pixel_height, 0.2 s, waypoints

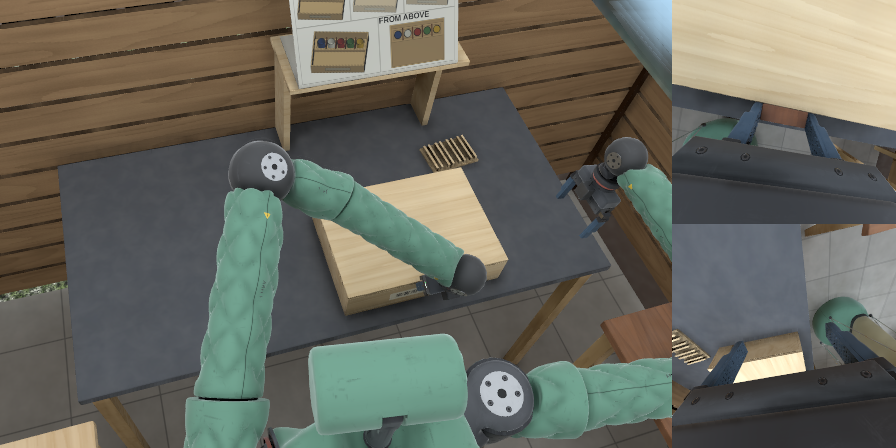R 670 1238 883, -20 98 -6, 29 0 -96, 110. L 332 1350 737, -12 91 39, 96 0 29, 60. Base. Camera 1450, 6 83 55, 100 -7 0

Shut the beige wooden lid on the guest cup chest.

R573213212 L432283098500500500540 B500500500
